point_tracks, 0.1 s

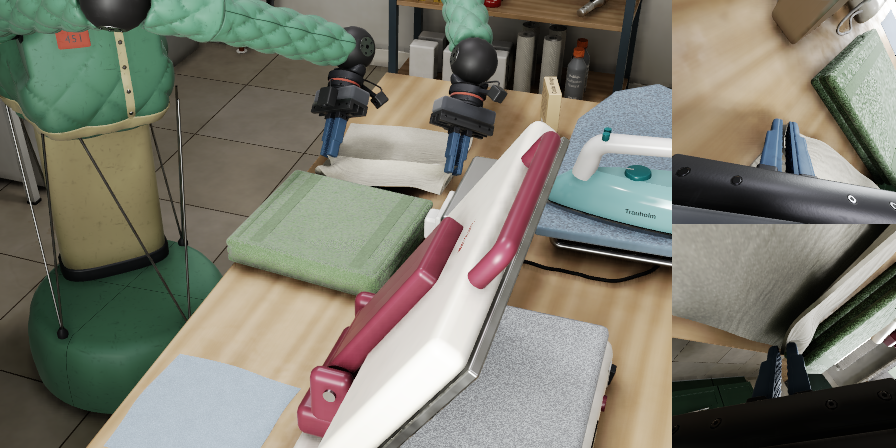R -12 -141 1854, -21 96 -18, 67 1 -74, 9. L 216 -104 1786, -20 97 -15, -91 -24 -33, 6. Camera 957, -2 -83 -56
0: (342.1, 90.5, 1.875)
1: (323.9, 149.7, 1.865)
2: (333.9, 149.1, 1.843)
10: (464.4, 104.7, 1.804)
11: (446.4, 164.8, 1.781)
12: (458.8, 168.5, 1.790)

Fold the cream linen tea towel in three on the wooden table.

0: (343.3, 91.8, 1.883)
1: (325.0, 150.7, 1.873)
2: (335.0, 150.1, 1.851)
10: (464.9, 105.5, 1.812)
11: (447.2, 165.4, 1.789)
12: (460.3, 169.1, 1.798)
